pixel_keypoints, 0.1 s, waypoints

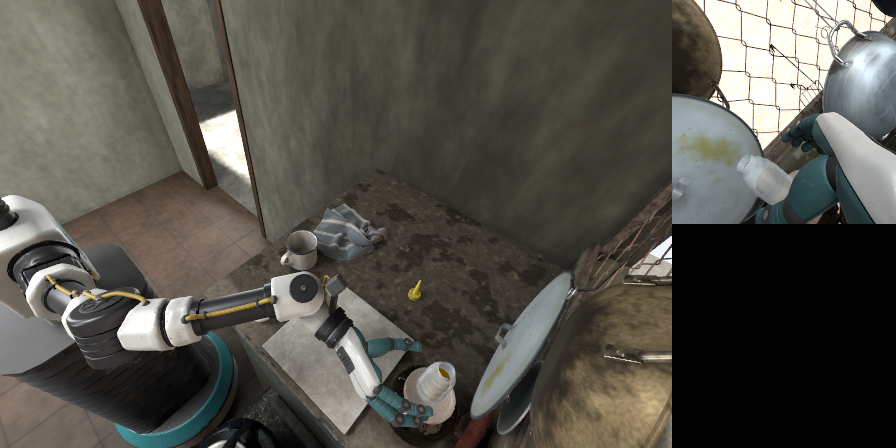R 134 249 492, 96 23 16, -6 72 -69, 84, tips 15 -3 124, 21 95 125, 4 98 125, -12 98 122, -28 99 105. Camera 707, 4 -69 -72

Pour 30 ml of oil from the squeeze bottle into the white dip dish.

R528715522592689511600780531t500507500i500495500m500494500r500494500l500499500
